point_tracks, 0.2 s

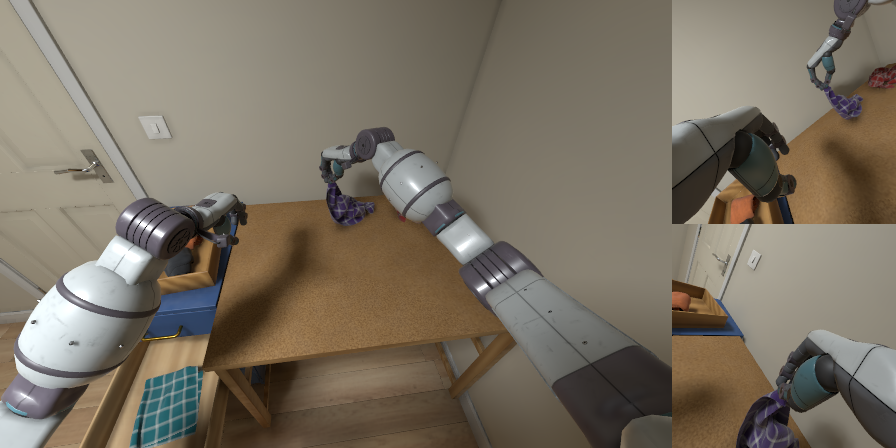R -19 -159 903, -16 60 79, -65 -67 37, 0, tips 22 56 150, 30 68 153, 6 69 153. L -266 15 673, 2 48 88, -8 87 -48, 36, tips 21 -30 153, 30 -86 154, 6 -87 155. Base. Head -7 41. Camera 1506, 0 -75 -66
0: (335.1, 151.3, 0.809)
1: (331.4, 180.4, 0.899)
2: (327.8, 177.0, 0.907)
3: (0.022, 0.056, 0.150)
4: (0.030, 0.068, 0.153)
5: (0.006, 0.069, 0.153)
10: (216.1, 203.9, 0.568)
11: (232.7, 238.1, 0.659)
12: (238.3, 219.4, 0.686)
13: (0.021, -0.030, 0.153)
14: (0.030, -0.086, 0.154)
15: (0.006, -0.087, 0.155)
base: (0.000, 0.000, 0.000)
head: (-0.120, 0.721)

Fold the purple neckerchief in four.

0: (337.9, 143.1, 0.778)
1: (332.5, 172.8, 0.872)
2: (328.9, 169.1, 0.879)
3: (0.024, 0.071, 0.143)
4: (0.029, 0.057, 0.149)
5: (0.006, 0.063, 0.151)
10: (216.2, 203.8, 0.568)
11: (232.7, 238.0, 0.659)
12: (238.3, 219.4, 0.686)
14: (0.030, -0.087, 0.154)
15: (0.006, -0.086, 0.155)
